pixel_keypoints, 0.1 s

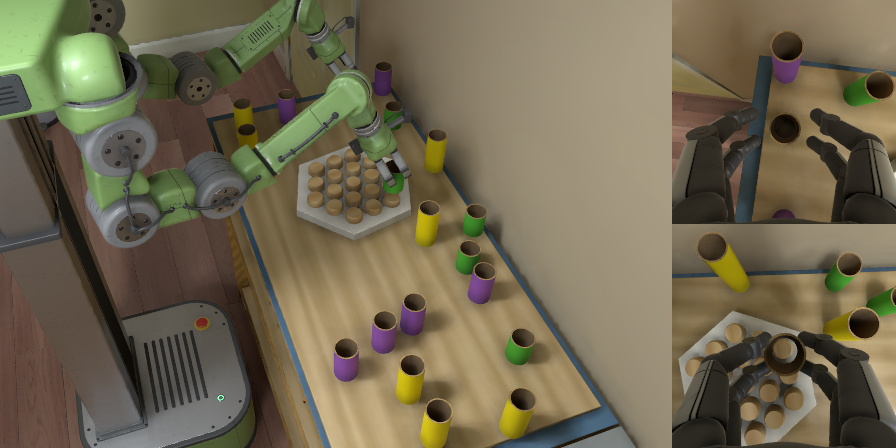R 126 -119 1505, 40 51 76, 33 69 -64, 28, tips 19 -21 146, 18 23 146, -18 23 146, -18 -21 146. L 25 -394 1804, 43 45 78, 42 66 -62, 56, tips 18 36 147, 18 -36 147, -18 -36 147, -18 36 147. Base. Camera 1165, 0 -68 -74

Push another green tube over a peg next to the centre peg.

R536375511552417507558432514t500510497i500486496m500485495r500513495 L488229500515286500502263500t500501500i500500500m500500500r500500500 B500500500
